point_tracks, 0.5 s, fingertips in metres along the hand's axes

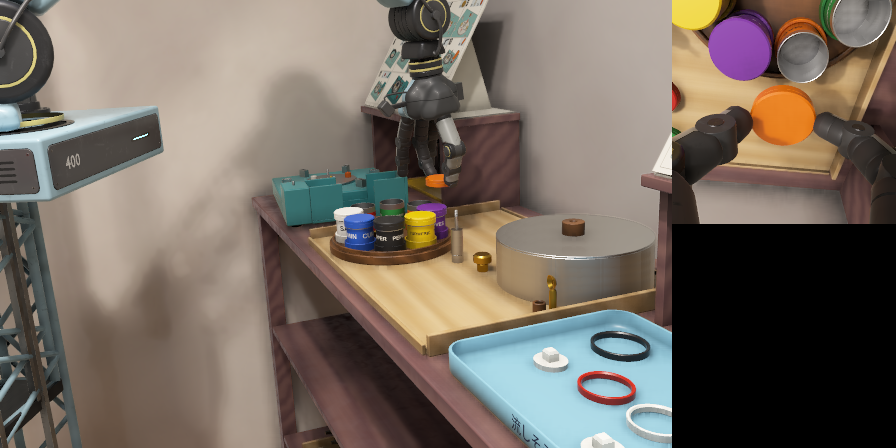R 191 -97 1346, 17 94 30, -36 -22 90, 47, tips 0 -37 176, 30 95 176, 0 34 177, -30 98 175. Camera 402, -7 -96 -26
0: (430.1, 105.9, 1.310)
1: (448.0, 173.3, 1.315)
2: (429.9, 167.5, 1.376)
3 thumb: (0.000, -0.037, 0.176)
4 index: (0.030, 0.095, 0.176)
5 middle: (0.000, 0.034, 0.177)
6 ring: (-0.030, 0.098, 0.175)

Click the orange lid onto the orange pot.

0: (418.6, 103.5, 1.304)
1: (430.1, 171.6, 1.309)
2: (426.5, 166.3, 1.360)
3 thumb: (0.000, -0.026, 0.173)
5 middle: (0.000, 0.019, 0.174)
